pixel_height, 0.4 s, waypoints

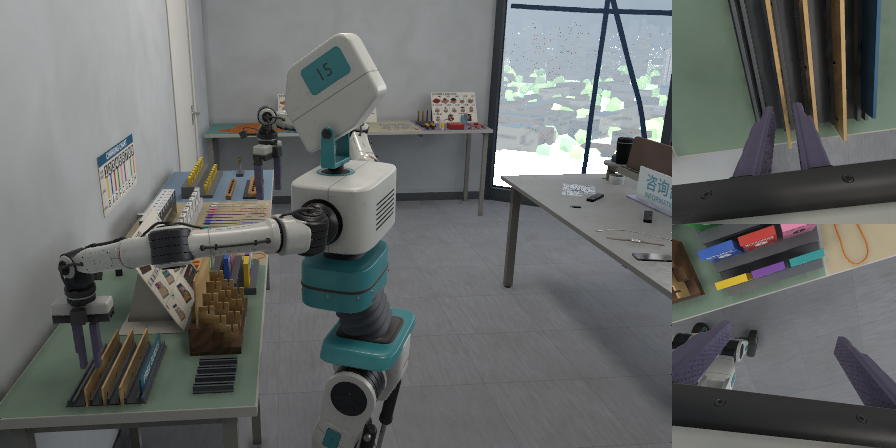R -231 541 2042, 0 100 0, 34 0 94, 128. L -598 776 1313, 0 100 0, 100 0 8, 22. Base. Camera 864, 0 31 95, 100 0 0

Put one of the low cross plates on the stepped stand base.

R268190323 L093378041499500501501 B500500500
